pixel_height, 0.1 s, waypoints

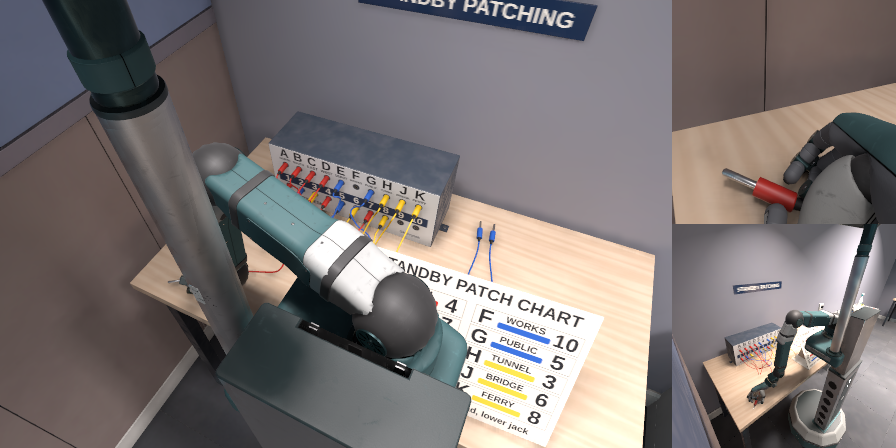R -432 966 647, -60 79 -11, -23 -4 97, 13, tips 18 28 105, 17 67 107, 6 44 74. Base. Camera 963, -3 76 65, 100 5 0

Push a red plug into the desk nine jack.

R187280000500500500500t499501500i500498500m500500501 B500500499
